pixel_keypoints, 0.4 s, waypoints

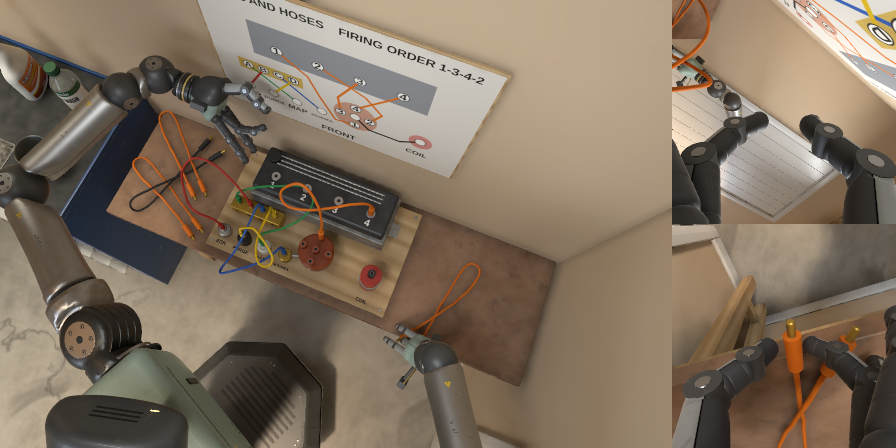R 215 332 1247, 4 20 98, -81 -56 15, 19, tips 0 -14 144, 23 84 143, 0 23 146, -23 78 145. L -155 -220 992, 92 39 -2, 28 -70 -66, 25, tips 0 22 145, 23 -101 130, 0 -21 147, -23 -101 131. Base. Camera 1309, 0 -29 -96

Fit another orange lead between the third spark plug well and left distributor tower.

R587693503588696502574681503t500494500i500515489m500499500r500518489 L372308500426328502423352498t500500499i500499499m500500500r500498498 B500500500
